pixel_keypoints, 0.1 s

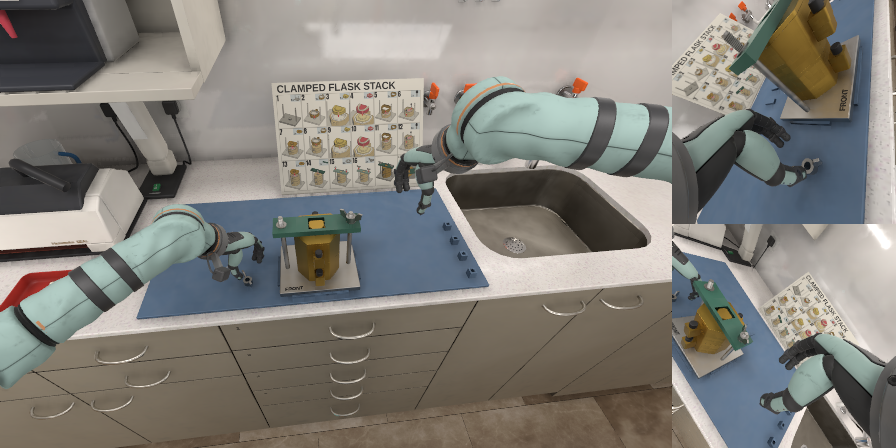R 126 -45 530, -1 72 69, -36 -65 67, 47, tips 13 9 104, 18 69 105, 3 69 105. L -185 90 669, -1 72 69, -53 59 -62, 40, tips 13 -13 105, 18 -66 106, 3 -66 106. Camera 581, 1 -72 -69

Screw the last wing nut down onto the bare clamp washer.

R588360500t500500500i500500500 L400501499403574503421549496t500499500i500502500m500502500
